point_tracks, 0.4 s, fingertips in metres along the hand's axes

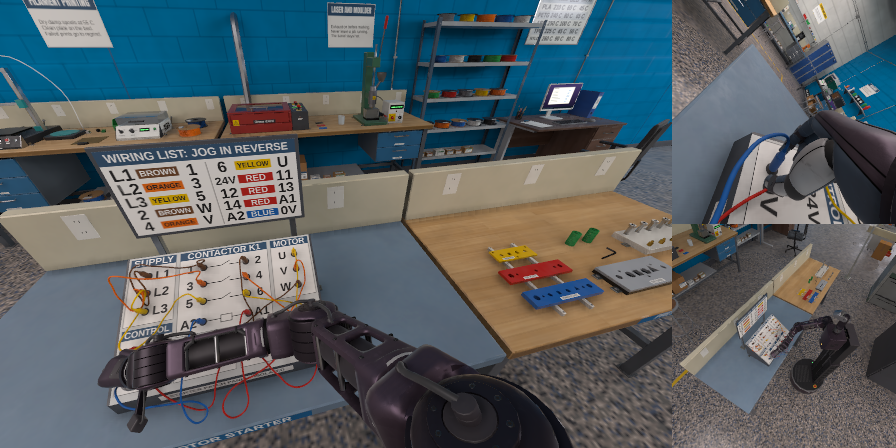R -425 332 522, -21 63 75, -98 -18 -12, 16, tips 13 20 105, 13 60 105, 5 37 63, -8 34 55, -18 33 50. Base. Head -43 35. Camera 670, 0 -82 -57
0: (104.5, 371.2, 0.432)
1: (141.4, 382.6, 0.524)
2: (122.9, 380.9, 0.520)
3 thumb: (0.013, 0.020, 0.105)
4 index: (0.013, 0.060, 0.105)
5 middle: (0.005, 0.037, 0.063)
6 ring: (-0.008, 0.034, 0.055)
7 little: (-0.018, 0.033, 0.050)
base: (0.000, 0.000, 0.000)
head: (-0.755, 0.612)

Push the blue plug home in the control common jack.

0: (97.9, 369.2, 0.433)
1: (136.8, 381.1, 0.525)
2: (119.6, 379.3, 0.521)
3 thumb: (0.013, 0.019, 0.105)
4 index: (0.012, 0.057, 0.106)
6 ring: (-0.008, 0.033, 0.056)
7 little: (-0.018, 0.033, 0.049)
head: (-0.752, 0.613)
